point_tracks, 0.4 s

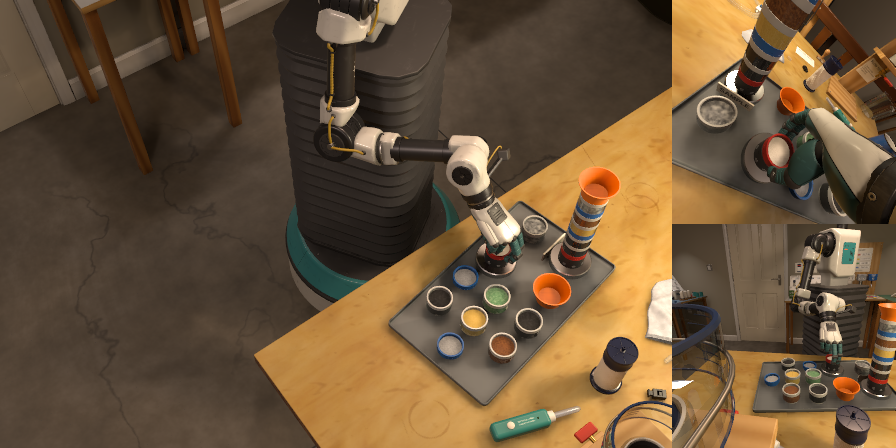R 357 49 1728, 4 58 82, 68 58 -45, 50, tips 17 14 124, 24 79 125, 6 79 125, -10 43 56, -22 42 51. Base. Camera 2257, -3 -58 -82
0: (505.1, 213.2, 1.631)
1: (485.6, 236.0, 1.744)
2: (510.2, 254.9, 1.713)
3: (0.017, 0.014, 0.124)
4: (0.024, 0.079, 0.125)
5: (0.006, 0.079, 0.125)
6: (-0.010, 0.043, 0.056)
7: (-0.022, 0.042, 0.051)
base: (0.000, 0.000, 0.000)

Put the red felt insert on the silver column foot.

0: (505.4, 214.0, 1.634)
1: (488.3, 238.7, 1.744)
2: (507.7, 253.6, 1.720)
3: (0.015, 0.029, 0.122)
4: (0.023, 0.073, 0.124)
5: (0.006, 0.073, 0.124)
6: (-0.010, 0.043, 0.055)
7: (-0.021, 0.041, 0.052)
